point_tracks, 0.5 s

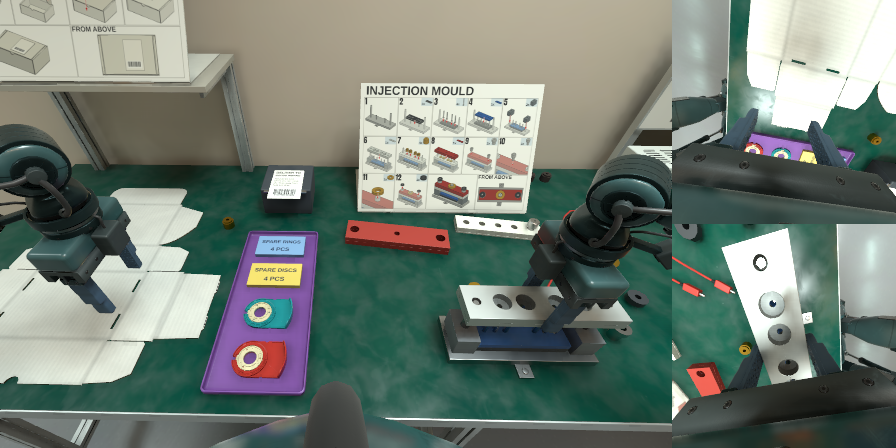R 306 119 471, 1 74 68, -2 68 -74, 58. L -323 87 472, -1 73 68, 2 -68 73, 70. Base. Head 0 43. Camera 525, 0 -73 -68
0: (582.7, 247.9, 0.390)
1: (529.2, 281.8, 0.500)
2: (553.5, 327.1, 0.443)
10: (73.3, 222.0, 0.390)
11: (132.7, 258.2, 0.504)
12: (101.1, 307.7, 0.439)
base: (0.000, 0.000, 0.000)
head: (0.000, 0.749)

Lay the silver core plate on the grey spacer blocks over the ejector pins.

0: (564.9, 271.0, 0.421)
1: (519.2, 300.6, 0.527)
2: (537.8, 339.4, 0.477)
10: (73.2, 222.1, 0.389)
11: (132.6, 258.2, 0.504)
12: (101.0, 307.9, 0.438)
